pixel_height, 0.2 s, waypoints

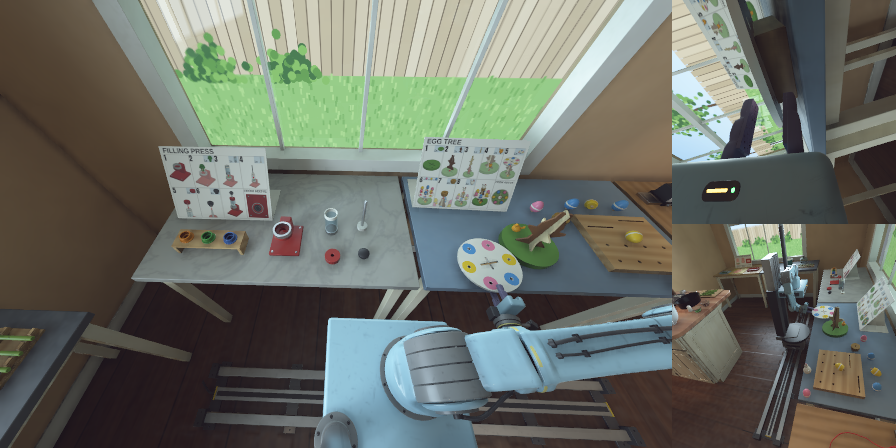R 539 749 271, 16 21 96, -4 98 -21, 30. Base. Head 2 53. Camera 776, 0 80 61, 100 0 0

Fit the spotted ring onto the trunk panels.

R493288027500500500500 E500500
